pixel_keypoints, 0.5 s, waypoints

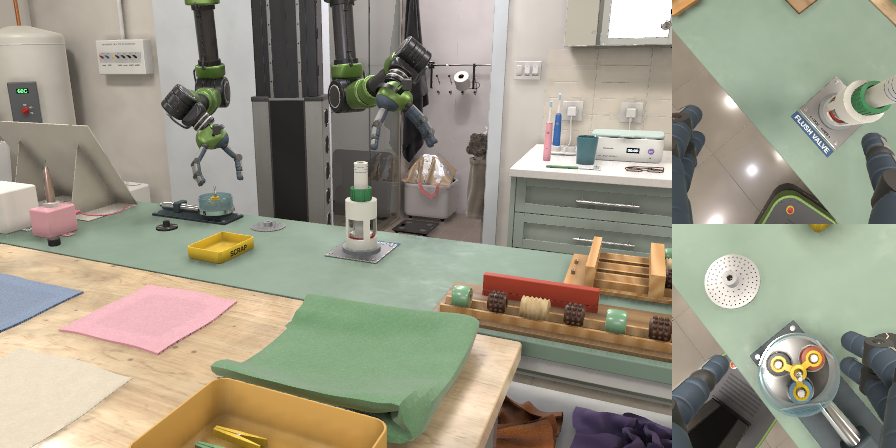R -318 -129 1663, 23 97 -12, -88 14 -46, 93, tips 0 -55 145, 12 54 146, -12 54 146. L 160 -196 1445, 17 96 -21, -95 11 -28, 126, tips 0 75 145, 12 -74 147, -12 -74 147. Base. Camera 465, -2 -96 -28

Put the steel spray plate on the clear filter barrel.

R412375454430440460405444477t500525500i500476500m500475500 L556308500537380500593373500 B500500500
